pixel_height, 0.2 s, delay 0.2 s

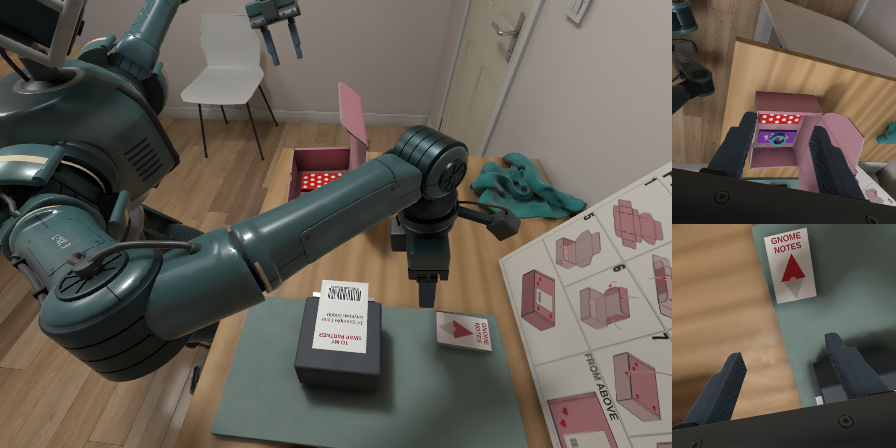R 126 406 261, 17 99 -3, -15 0 -99, 72. L -123 295 815, 23 93 -28, 97 -24 0, 48. Base. Camera 539, -1 74 67, 100 2 0

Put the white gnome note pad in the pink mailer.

R472304104499504499500 L286056244
